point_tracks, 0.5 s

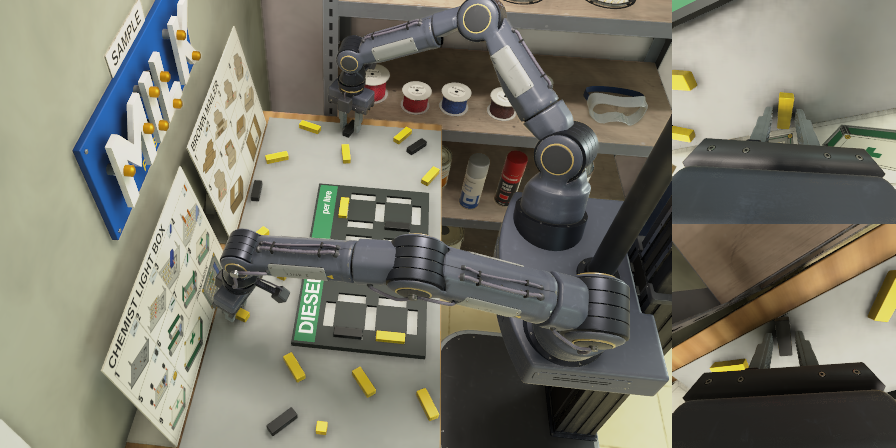R 39 -264 1642, 0 63 78, 87 38 -31, 32. L -208 175 1277, -19 55 81, -46 68 -57, 32. Base. Camera 2008, 1 -64 -77
0: (350.5, 87.9, 1.549)
1: (341.0, 120.7, 1.650)
2: (358.0, 127.2, 1.634)
10: (238.5, 279.8, 1.179)
11: (227.8, 316.8, 1.262)
12: (241.7, 297.9, 1.291)
base: (0.000, 0.000, 0.000)

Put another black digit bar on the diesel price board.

0: (350.5, 87.8, 1.549)
1: (344.5, 121.9, 1.646)
2: (354.3, 125.7, 1.637)
10: (238.5, 279.8, 1.179)
11: (230.8, 312.6, 1.268)
12: (238.9, 301.7, 1.285)
